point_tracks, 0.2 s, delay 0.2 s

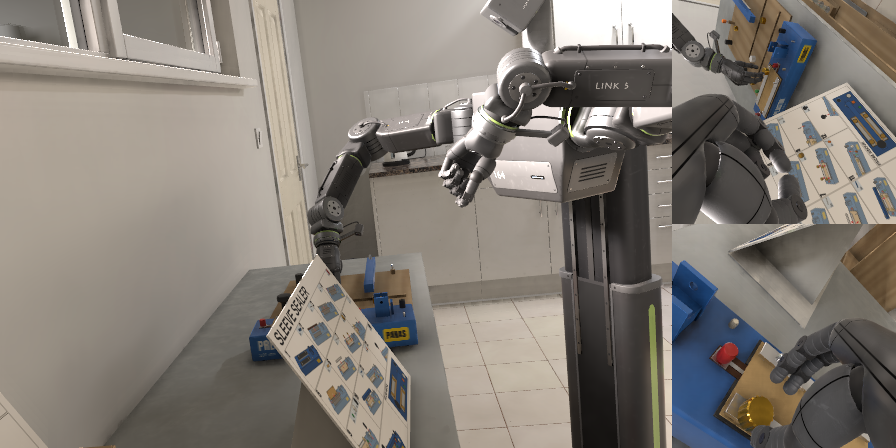R 2 164 1463, 13 98 18, -7 19 -98, 33, tips 12 16 104, 20 62 106, 5 62 105, -8 34 55, -18 33 49. L 182 -25 931, -42 91 -6, 6 -4 -100, 0, tips 15 -31 91, 16 -48 92, 6 -37 62, -8 -34 56, -18 -33 50. Base. Camera 535, -13 -98 -18
0: (329.5, 243.7, 1.442)
1: (336.9, 290.7, 1.489)
2: (335.2, 297.5, 1.437)
3: (0.012, 0.016, 0.104)
4: (0.020, 0.062, 0.106)
5: (0.005, 0.062, 0.105)
6: (-0.008, 0.034, 0.055)
7: (-0.018, 0.033, 0.049)
10: (491.6, 132.4, 0.937)
11: (460.4, 205.2, 0.921)
12: (456.9, 206.1, 0.941)
13: (0.015, -0.031, 0.091)
14: (0.016, -0.048, 0.092)
15: (0.006, -0.037, 0.062)
16: (-0.008, -0.034, 0.056)
17: (-0.018, -0.033, 0.050)
base: (0.000, 0.000, 0.000)

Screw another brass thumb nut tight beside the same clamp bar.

0: (327.7, 237.5, 1.441)
1: (335.4, 284.6, 1.489)
2: (333.4, 291.4, 1.436)
3: (0.012, 0.015, 0.104)
4: (0.020, 0.063, 0.106)
5: (0.005, 0.064, 0.105)
6: (-0.009, 0.034, 0.055)
7: (-0.017, 0.033, 0.050)
10: (491.5, 132.6, 0.937)
11: (460.1, 205.4, 0.920)
12: (456.7, 206.3, 0.940)
15: (0.006, -0.037, 0.063)
16: (-0.009, -0.034, 0.056)
